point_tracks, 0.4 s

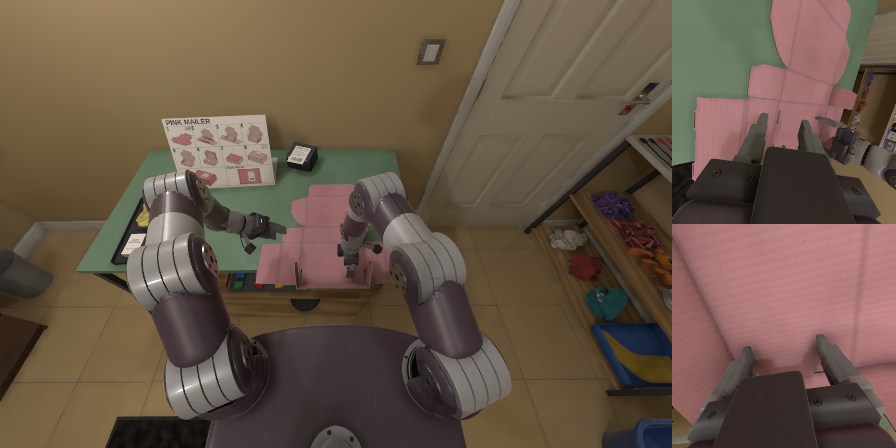R 51 144 944, 0 57 82, 0 -82 57, 88. L -208 32 906, 60 21 77, 78 -37 -50, 44. Base. Head 0 54. Camera 1612, 0 -57 -82
0: (350.1, 245.8, 0.845)
1: (349.2, 275.5, 0.913)
2: (348.1, 249.0, 0.975)
10: (247.9, 224.8, 0.813)
11: (283.0, 228.6, 0.890)
12: (270.9, 234.9, 0.922)
base: (0.000, 0.000, 0.000)
head: (0.000, 0.950)

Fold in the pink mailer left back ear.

0: (350.1, 246.5, 0.850)
1: (349.2, 276.2, 0.917)
2: (348.1, 249.8, 0.979)
10: (251.0, 222.5, 0.878)
11: (283.7, 224.6, 0.955)
12: (272.7, 230.8, 0.988)
